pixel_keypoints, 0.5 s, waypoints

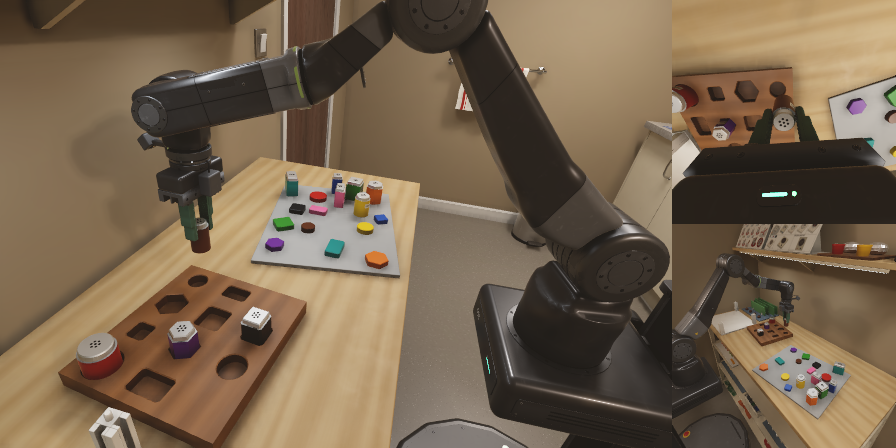R -245 7 662, -7 86 50, 32 -45 83, 32. Camera 497, 8 -86 -50

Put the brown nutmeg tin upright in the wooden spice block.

R348428497349530503364513490
